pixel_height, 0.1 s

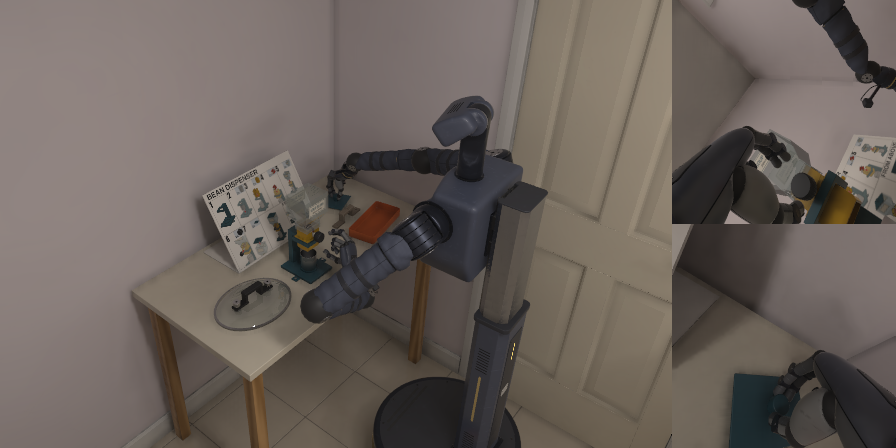R 1 1405 2221, 0 100 0, -62 0 79, 18, tips 15 29 124, 23 62 125, 6 63 125, -10 40 60, -21 40 54. L -17 1275 1720, -76 0 65, -32 86 -38, 49, tips 15 -15 124, 24 -79 125, 6 -79 125, -10 -40 66, -22 -39 59. Base. Camera 1441, 0 57 82, 100 0 0

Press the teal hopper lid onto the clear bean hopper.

R335194036500500500485t502518495i499491497m500493498r500501498l500501498 L329242166500500500499t500500500i500500500m500500500r500500500l500500500 B500500500
